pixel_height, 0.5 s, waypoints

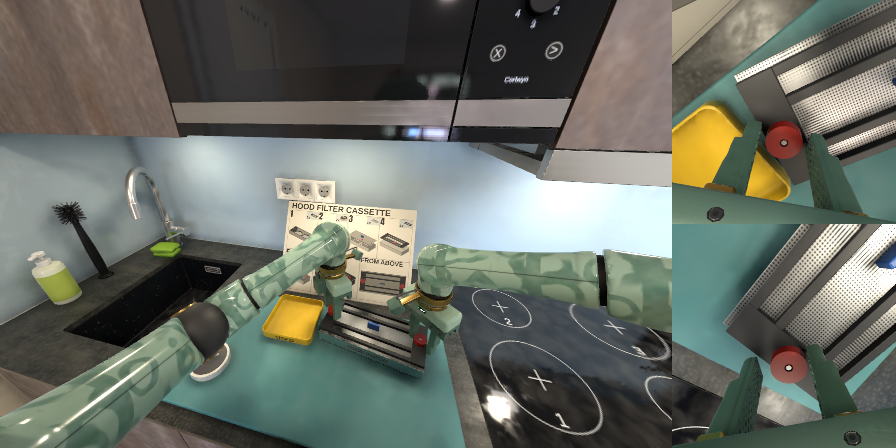R 195 463 337, 2 100 -1, -51 2 86, 38. L -8 462 428, 1 100 0, 46 -1 -89, 38. Base. Camera 538, 0 45 89, 100 0 0

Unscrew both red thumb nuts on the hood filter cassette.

R421339075500500500476 L332307075500499500476 B500500500
